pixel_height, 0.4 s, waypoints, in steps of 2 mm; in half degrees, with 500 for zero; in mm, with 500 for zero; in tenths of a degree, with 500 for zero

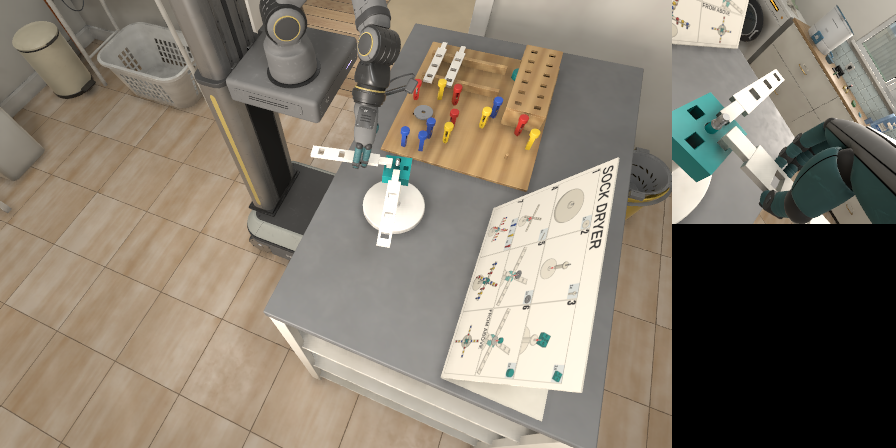R 8 684 549, -11 99 1, -24 -2 -97, 21, tips 11 23 104, 17 56 105, 3 57 105. Base. Camera 1717, -6 87 49, 100 7 0

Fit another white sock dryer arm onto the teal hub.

R362159511499496496486t504518495i500488496m500493497 B500500500
